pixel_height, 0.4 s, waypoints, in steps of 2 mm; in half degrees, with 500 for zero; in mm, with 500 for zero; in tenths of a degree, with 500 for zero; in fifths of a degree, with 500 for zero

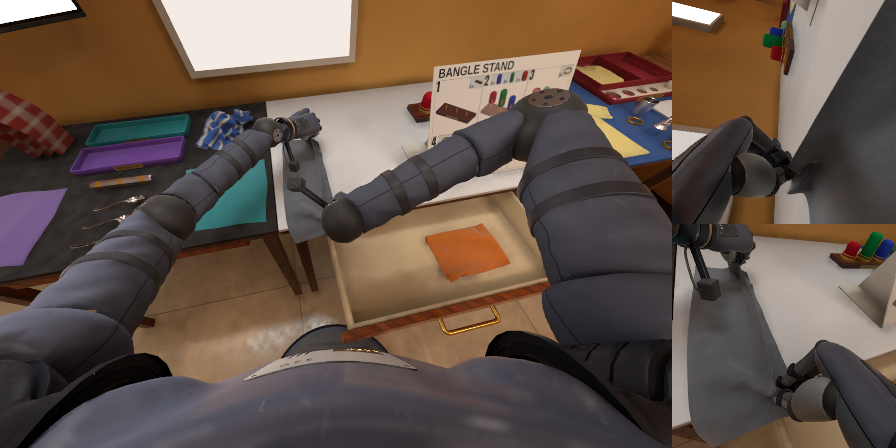R -22 487 320, -37 92 12, 47 7 88, 0, tips 15 44 124, 22 52 126, 5 49 126, -13 47 121, -28 49 109. L -86 484 663, -5 72 69, -89 28 -36, 0, tips 14 -47 123, 22 -52 126, 4 -45 125, -13 -47 122, -28 -49 109. Base. Head -3 58. Camera 1302, 0 85 53, 100 0 0

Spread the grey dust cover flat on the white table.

R328220403500500500500t506540475i497474487m500486492r500500500l500501500 L311135405500500500500t507462476i497526487m501511493r500500500l500500500 B500500500
